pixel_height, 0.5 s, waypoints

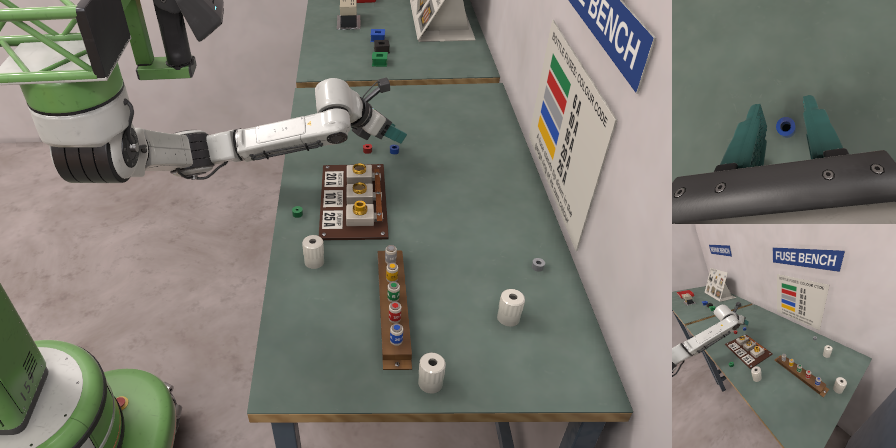R 114 809 1282, 65 65 39, 51 0 -86, 40. Base. Camera 871, -2 65 76, 100 4 0

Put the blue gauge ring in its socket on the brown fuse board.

R394134050501498499500 B500500500
